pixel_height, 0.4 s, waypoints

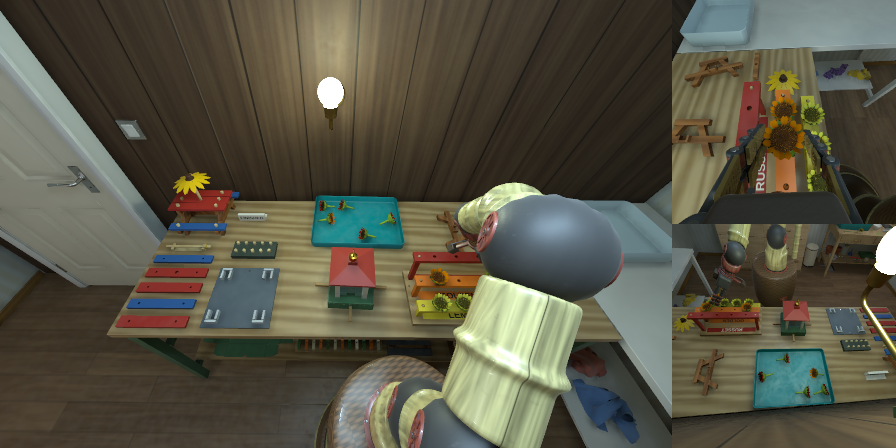R 505 698 444, 57 82 0, 0 0 -100, 57. Base. Camera 927, 0 74 67, 100 0 0

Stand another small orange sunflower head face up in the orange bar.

R491266225500500499495 B500500500
